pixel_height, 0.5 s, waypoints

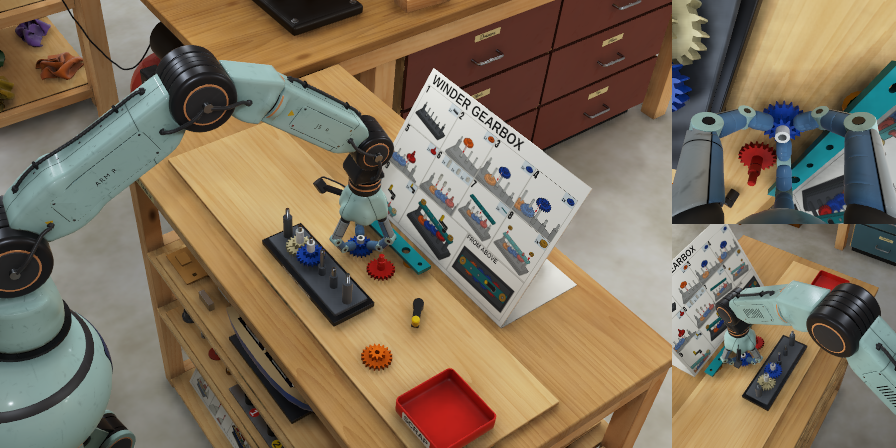R 71 1203 1199, -1 100 0, 83 1 56, 26, tips 0 -22 132, 18 10 132, -18 10 133. Base. Camera 1222, 1 69 72, 100 -2 0

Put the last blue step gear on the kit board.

R360232050500500500509t500496500i504502500m496503500 B500500500
